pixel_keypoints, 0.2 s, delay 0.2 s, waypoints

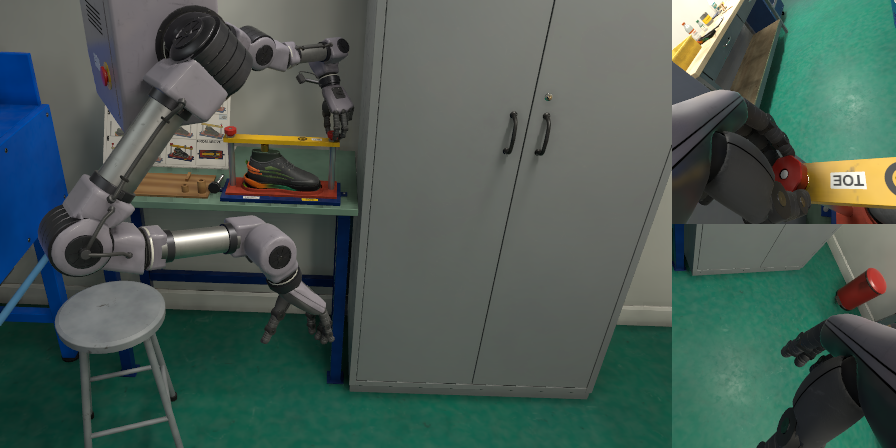R -88 219 1205, -24 92 30, 79 1 61, 96, tips 15 -12 123, 26 105 124, 5 106 125, -16 106 122, -40 102 103. L -8 -273 1828, -4 86 51, -49 -46 74, 32, tips 18 -23 124, 22 -69 125, 5 -70 124, -12 -41 57, -27 -39 52. Base. Camera 1691, 4 -86 -51

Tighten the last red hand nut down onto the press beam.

R469583500t500500500i500500500 L498306500491359501502369498t498507499i501492500m500493500r500500503l500501502 B500500500
